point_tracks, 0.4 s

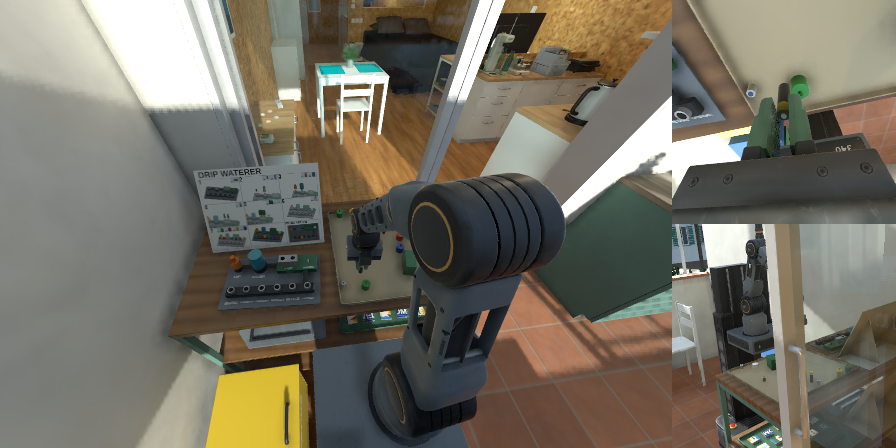R 79 118 688, 1 68 74, 100 -3 2, 13. Base. Head -7 47. Camera 693, 0 -68 -73
0: (364.1, 236.8, 0.599)
1: (355.3, 261.7, 0.688)
2: (365.9, 261.3, 0.688)
base: (0.000, 0.000, 0.000)
head: (-0.123, 0.819)

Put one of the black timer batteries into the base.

0: (319.2, 228.3, 0.610)
1: (317.9, 253.8, 0.698)
2: (324.3, 253.6, 0.698)
